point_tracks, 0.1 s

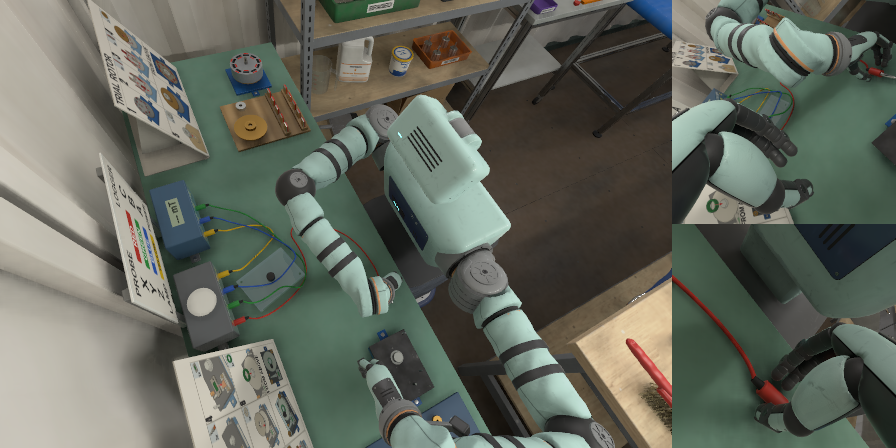R 128 173 873, -10 43 90, 83 -46 31, 24, tips 12 21 105, 17 58 105, 3 58 105. L 71 293 601, -10 44 89, 43 83 -36, 23, tips 13 -21 104, 18 -57 105, 3 -57 105. Base. Camera 859, 10 -43 -90
0: (394.3, 274.5, 0.765)
1: (376.2, 291.6, 0.866)
2: (389.0, 283.0, 0.879)
3: (0.012, 0.021, 0.105)
4: (0.017, 0.058, 0.105)
5: (0.003, 0.058, 0.105)
10: (389.3, 381.0, 0.494)
11: (378.7, 392.9, 0.593)
12: (367.7, 369.4, 0.609)
13: (0.013, -0.021, 0.104)
14: (0.018, -0.057, 0.105)
15: (0.003, -0.057, 0.105)
base: (0.000, 0.000, 0.000)

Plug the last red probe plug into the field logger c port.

0: (393.8, 275.1, 0.770)
1: (376.5, 291.6, 0.871)
2: (387.7, 284.1, 0.883)
3: (0.012, 0.026, 0.105)
4: (0.017, 0.055, 0.105)
5: (0.003, 0.055, 0.105)
10: (389.4, 380.7, 0.494)
11: (378.8, 392.9, 0.593)
12: (367.8, 369.3, 0.609)
14: (0.018, -0.058, 0.105)
